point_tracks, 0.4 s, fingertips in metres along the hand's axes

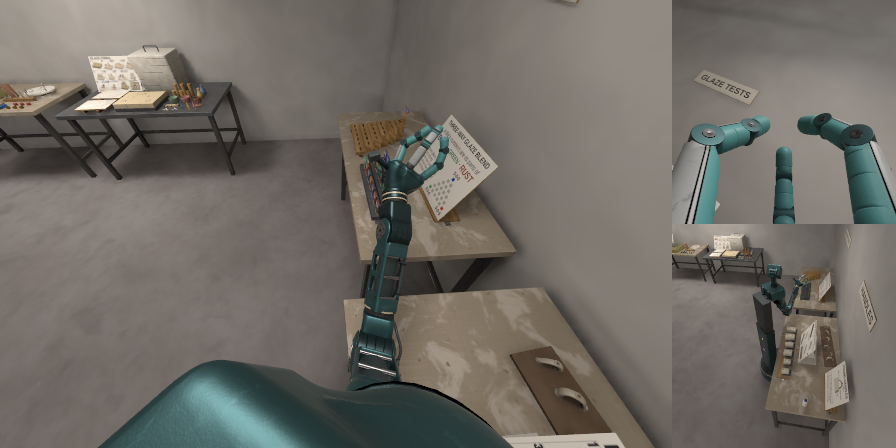R 226 -201 543, 58 -79 -18, 55 54 -63, 34, tips 0 -25 152, 22 13 152, -22 13 152. Base. Head 42 48. Camera 766, 0 -67 -74
0: (400.8, 178.3, 0.564)
1: (424.6, 131.3, 0.560)
2: (443.9, 138.6, 0.526)
3 thumb: (0.000, -0.025, 0.152)
4 index: (0.022, 0.013, 0.152)
5 middle: (-0.022, 0.013, 0.152)
base: (0.000, 0.000, 0.000)
head: (0.733, 0.839)

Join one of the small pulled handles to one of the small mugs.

0: (401.3, 178.6, 0.564)
1: (425.4, 131.6, 0.560)
2: (444.7, 139.1, 0.525)
4 index: (0.022, 0.012, 0.152)
base: (0.026, -0.003, -0.247)
head: (0.731, 0.839)
